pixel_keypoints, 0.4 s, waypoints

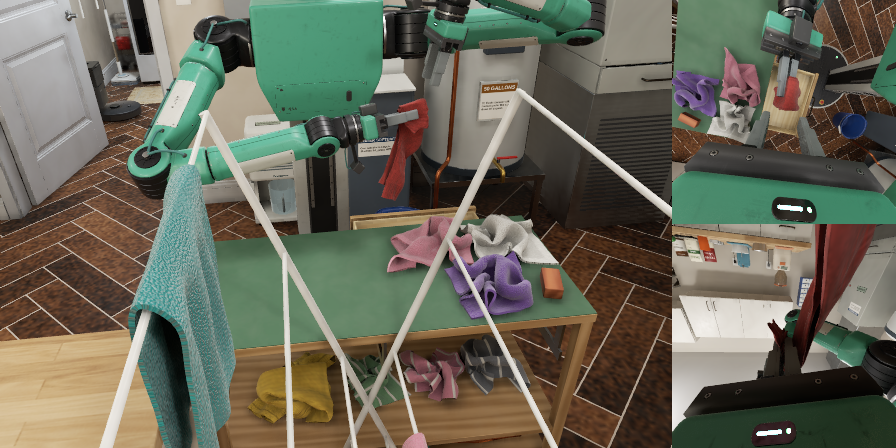R 170 -245 1206, 96 -25 8, -15 -28 95, 4. L 207 -321 1168, -20 84 51, -19 -54 82, 41. Base. Camera 1531, -4 -85 -53

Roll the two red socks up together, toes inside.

R523355501575332504574338498 L609193501590271501600285500
